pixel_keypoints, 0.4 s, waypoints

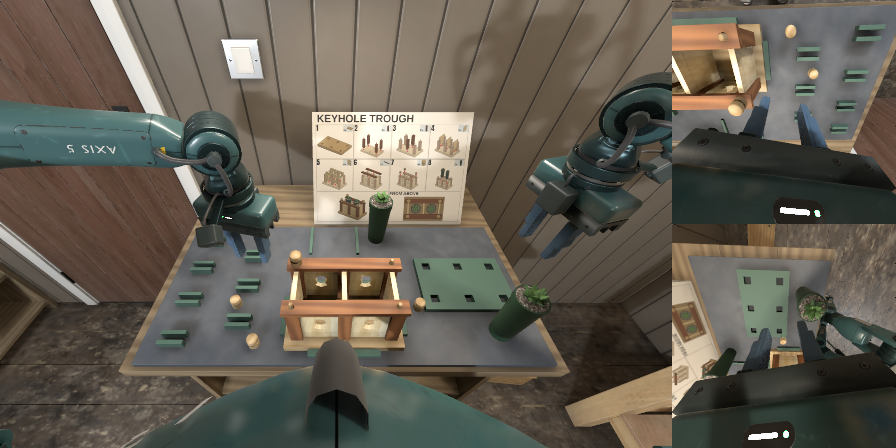R 326 26 433, 0 71 71, 26 68 -68, 37. L -147 49 476, 1 71 71, -97 -17 19, 39. Base. Head 0 45. Camera 555, 0 -71 -71

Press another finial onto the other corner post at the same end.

R750431500 L368511591377570574405580576 B500500500
